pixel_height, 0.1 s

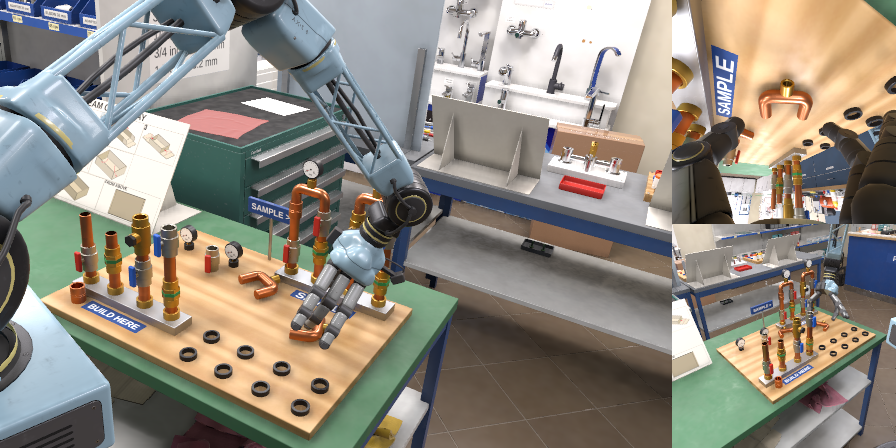R 26 629 980, -49 87 6, -13 -1 -99, 108, tips 0 -66 176, 30 125 157, 0 64 178, -30 125 157. Base. Camera 718, 4 42 90, 100 -9 0

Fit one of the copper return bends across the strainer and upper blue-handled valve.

R318308070501501499501t500500500i500499501m500500500r500499500 B500500500
